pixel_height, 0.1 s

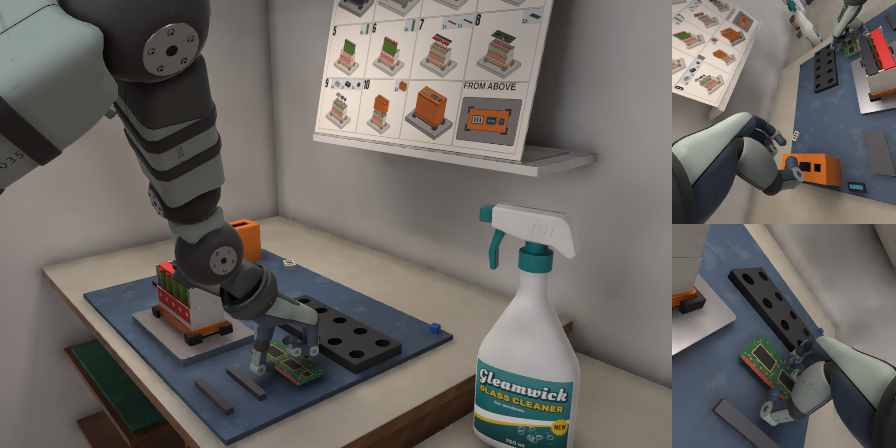R -67 368 633, 0 100 0, 79 0 62, 25, tips 13 13 90, 13 65 91, 6 37 60, -8 34 53. L -256 193 968, 1 100 0, -99 1 17, 10, tips 15 -23 91, 14 -55 92, 5 -36 63, -8 -34 55. Base. Camera 378, -1 28 96, 100 2 0

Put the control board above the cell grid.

R288362015500500500484t501503499i501496499m500500497r500500498 L189176185t500500500i501500500m500500500r500499499 B500500500
